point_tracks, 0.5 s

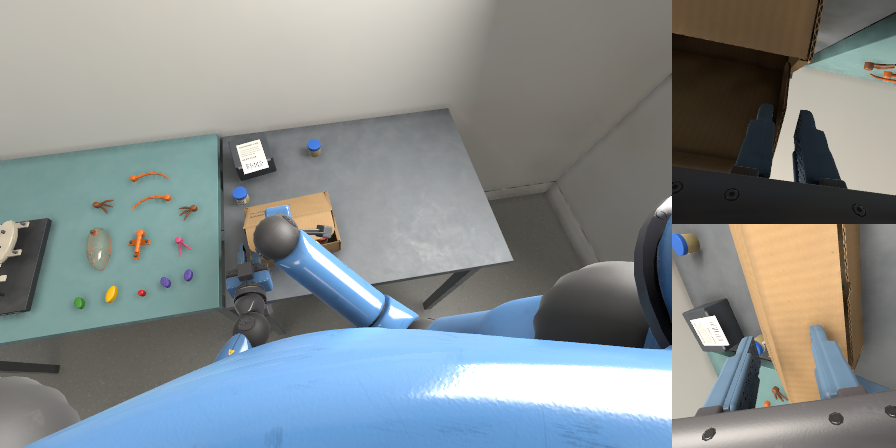R -122 2 774, -10 -9 99, 16 98 11, 46. L -218 63 821, -21 -70 69, -98 20 -9, 22. Base. Camera 892, 0 -44 -90
0: (279.6, 229.6, 0.655)
1: (280.6, 210.1, 0.770)
2: (285.7, 237.6, 0.777)
10: (249.2, 288.1, 0.739)
11: (239.6, 249.9, 0.820)
12: (256.2, 246.4, 0.823)
base: (0.000, 0.000, 0.000)

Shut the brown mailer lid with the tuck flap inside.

0: (280.2, 230.4, 0.657)
1: (281.3, 210.4, 0.772)
2: (286.2, 237.9, 0.779)
10: (226.9, 277.4, 0.708)
11: (221.3, 248.6, 0.806)
12: (238.3, 244.7, 0.811)
